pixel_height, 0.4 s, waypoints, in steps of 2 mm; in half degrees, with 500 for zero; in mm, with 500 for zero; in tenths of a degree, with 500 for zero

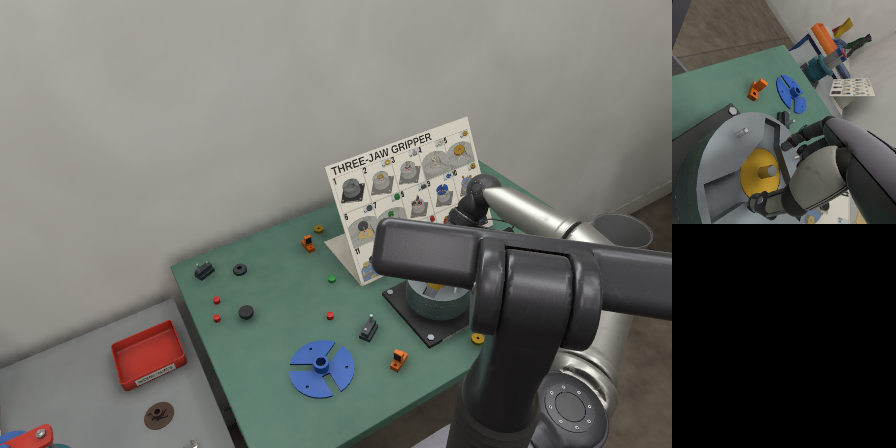R 186 764 734, -2 100 3, -87 0 -50, 38, tips 12 5 105, 12 73 105, 5 38 53, -8 36 47. Base. Camera 1721, -3 64 77, 100 5 0

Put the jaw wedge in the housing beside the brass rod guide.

R439272478500500500509t500495500i500507500m500499508r500498507 B500500500
